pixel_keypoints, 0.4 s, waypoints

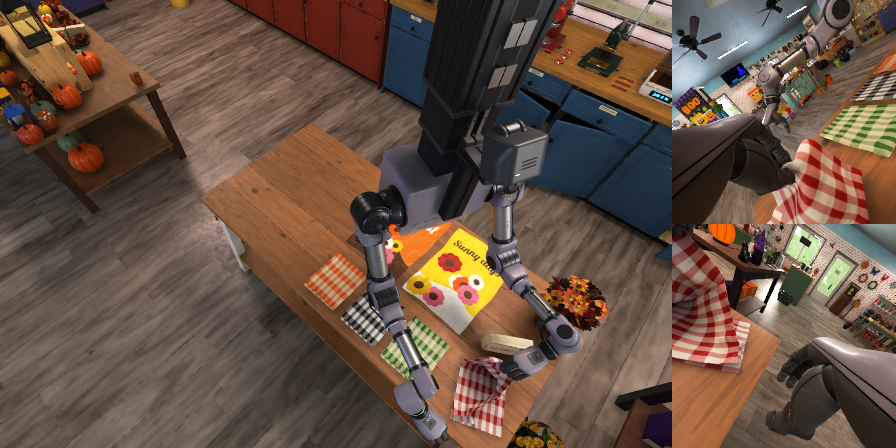R 324 670 1238, 11 52 85, 72 54 -43, 40, tips 15 19 125, 23 74 126, 5 74 125, -13 75 122, -34 76 110. L 583 493 1263, -34 64 69, 85 -10 52, 0, tips 15 -40 125, 21 -53 126, 5 -52 126, -11 -47 121, -28 -48 110. Base. Camera 1494, 0 -56 -83

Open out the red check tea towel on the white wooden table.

R599790500586782502603806498t500500500i500500500m500500500r500500500l500500500 L681705486659722488655725489t503476490i499513495m500506497r500500500l500499500 B497511538
